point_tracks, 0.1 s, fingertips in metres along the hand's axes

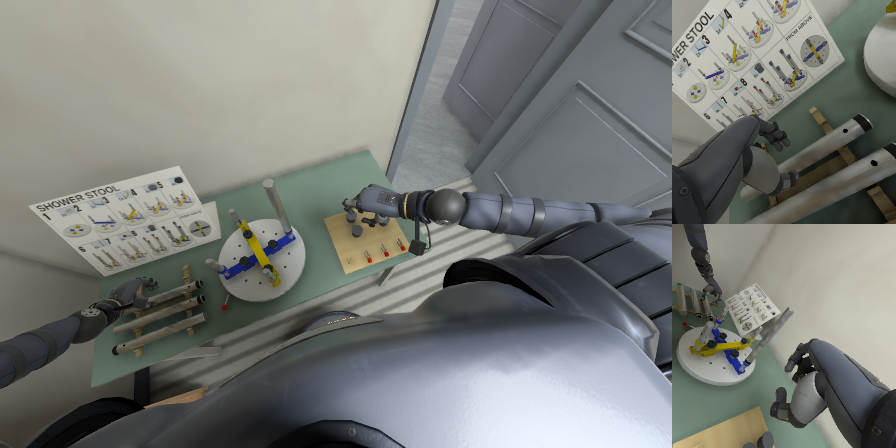R 54 -19 596, -37 29 88, -84 -51 -19, 14, tips 17 26 106, 17 67 107, 6 44 74, -10 40 66, -22 39 59. L -599 233 732, 0 47 88, 37 82 -44, 37, tips 15 -21 124, 23 -72 125, 6 -73 126, -10 -40 66, -22 -39 59. Base. Head -20 62. Camera 820, 0 -47 -88
0: (380.0, 198.6, 0.490)
1: (360.5, 219.2, 0.599)
2: (349.9, 212.6, 0.593)
3 thumb: (0.017, 0.026, 0.106)
4 index: (0.017, 0.067, 0.107)
5 middle: (0.006, 0.044, 0.074)
6 ring: (-0.010, 0.040, 0.066)
7 little: (-0.022, 0.039, 0.059)
10: (120.6, 286.2, 0.626)
11: (151.8, 302.9, 0.719)
12: (151.6, 286.1, 0.744)
13 thumb: (0.015, -0.021, 0.124)
14 index: (0.023, -0.072, 0.125)
15 middle: (0.006, -0.073, 0.126)
16 ring: (-0.010, -0.040, 0.066)
17 little: (-0.022, -0.039, 0.059)
base: (0.000, 0.000, 0.000)
head: (-0.348, 1.082)

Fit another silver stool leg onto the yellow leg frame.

0: (380.1, 198.7, 0.490)
1: (360.5, 219.3, 0.599)
2: (349.9, 212.7, 0.593)
4 index: (0.016, 0.067, 0.108)
7 little: (-0.021, 0.039, 0.058)
10: (126.2, 288.0, 0.644)
11: (155.9, 304.0, 0.738)
12: (155.5, 287.5, 0.763)
13 thumb: (0.015, -0.020, 0.124)
17 little: (-0.021, -0.039, 0.059)
head: (-0.345, 1.081)
